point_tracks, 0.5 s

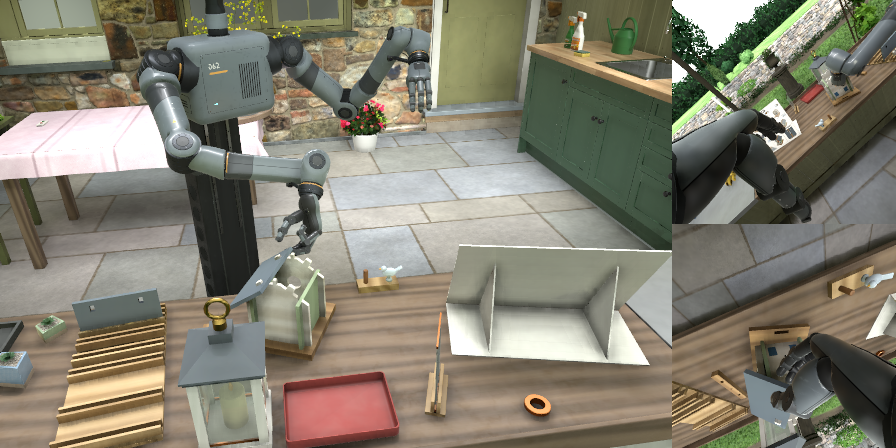R -125 49 1288, -63 60 -49, 56 79 25, 23, tips 16 27 123, 25 67 125, 6 66 124, -13 40 66. L 242 -361 1582, 3 96 27, 4 -27 96, 96, tips 17 13 122, 29 -106 123, 6 -107 125, -18 -107 121. Base. Camera 1640, -3 -88 -47
0: (315.8, 213.9, 1.346)
1: (279.8, 235.9, 1.282)
2: (289.8, 249.2, 1.293)
3: (0.016, 0.027, 0.123)
4: (0.025, 0.067, 0.125)
5: (0.006, 0.066, 0.124)
6: (-0.013, 0.040, 0.066)
10: (414.1, 64.5, 1.550)
11: (411.8, 104.5, 1.638)
12: (415.9, 106.4, 1.526)
13: (0.017, 0.013, 0.122)
14: (0.029, -0.106, 0.123)
15: (0.006, -0.107, 0.125)
16: (-0.018, -0.107, 0.121)
base: (0.000, 0.000, 0.000)

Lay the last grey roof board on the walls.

0: (282.0, 198.7, 1.323)
1: (242.8, 227.1, 1.302)
2: (257.8, 240.3, 1.307)
3: (0.016, 0.024, 0.123)
4: (0.025, 0.069, 0.124)
5: (0.006, 0.071, 0.124)
6: (-0.013, 0.041, 0.066)
10: (414.0, 64.4, 1.550)
11: (411.7, 104.4, 1.638)
12: (415.8, 106.3, 1.527)
